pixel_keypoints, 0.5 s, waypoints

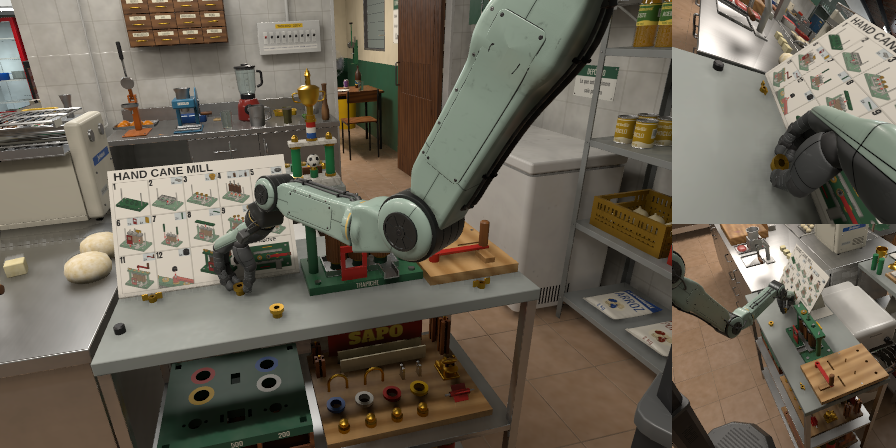R -220 136 1025, 5 92 39, -85 -16 50, 22, tips 20 34 148, 31 75 150, 8 76 150, -13 49 79. Camera 515, -5 -92 -39

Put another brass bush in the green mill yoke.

R396511497407585501398581493t501513497i499496499m500493498r500500493
